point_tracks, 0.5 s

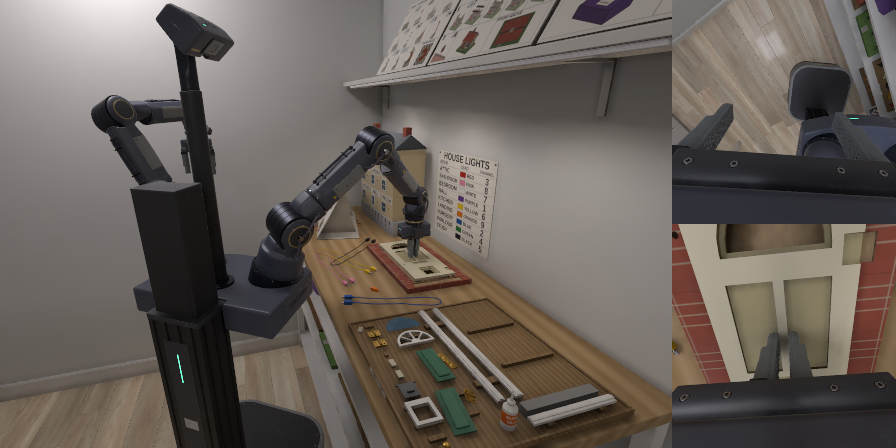R 287 112 1354, 3 95 32, 97 -11 23, 10. L -525 -206 1407, 3 95 32, 94 8 -34, 110. Base. Camera 1471, -3 -95 -32
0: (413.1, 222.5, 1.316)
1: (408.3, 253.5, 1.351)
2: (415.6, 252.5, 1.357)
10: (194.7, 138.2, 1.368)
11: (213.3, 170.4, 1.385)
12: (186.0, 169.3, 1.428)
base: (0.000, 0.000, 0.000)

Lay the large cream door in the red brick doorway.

0: (413.0, 225.8, 1.320)
1: (409.3, 256.5, 1.356)
2: (414.2, 255.8, 1.361)
10: (194.5, 138.2, 1.368)
11: (213.2, 170.4, 1.384)
12: (185.9, 169.2, 1.428)
